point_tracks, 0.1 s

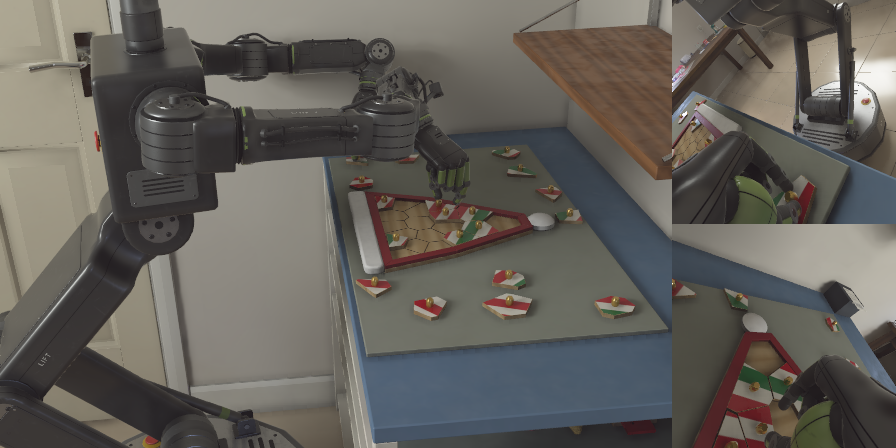R 210 -54 1649, 4 90 44, 76 26 -60, 14, tips 15 27 124, 15 67 125, 7 44 68, -10 41 61, -22 40 54. L 47 -158 1957, 5 90 43, 43 -41 81, 2, tips 15 -34 124, 16 -57 125, 6 -44 73, -10 -40 65, -21 -39 59. Base. Camera 757, -4 -90 -44
0: (447.5, 134.5, 1.597)
1: (439.1, 192.4, 1.659)
2: (454.2, 196.7, 1.639)
3: (0.015, 0.027, 0.124)
4: (0.015, 0.067, 0.125)
5: (0.007, 0.044, 0.068)
6: (-0.010, 0.041, 0.061)
7: (-0.022, 0.040, 0.054)
10: (354.2, 100.5, 1.905)
11: (358.1, 150.5, 1.966)
12: (354.1, 153.9, 1.948)
13: (0.015, -0.034, 0.124)
14: (0.016, -0.057, 0.125)
15: (0.006, -0.044, 0.073)
16: (-0.010, -0.040, 0.065)
17: (-0.021, -0.039, 0.059)
base: (0.000, 0.000, 0.000)

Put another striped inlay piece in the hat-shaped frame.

0: (453.1, 136.1, 1.575)
1: (444.1, 195.1, 1.636)
2: (459.6, 198.7, 1.619)
3: (0.015, 0.028, 0.124)
4: (0.015, 0.066, 0.125)
5: (0.007, 0.044, 0.072)
6: (-0.010, 0.041, 0.063)
7: (-0.022, 0.040, 0.057)
10: (354.0, 90.6, 1.894)
11: (357.8, 141.3, 1.954)
12: (354.1, 144.4, 1.938)
13: (0.016, -0.046, 0.120)
14: (0.018, -0.044, 0.121)
15: (0.006, -0.044, 0.071)
16: (-0.010, -0.040, 0.063)
17: (-0.021, -0.039, 0.056)
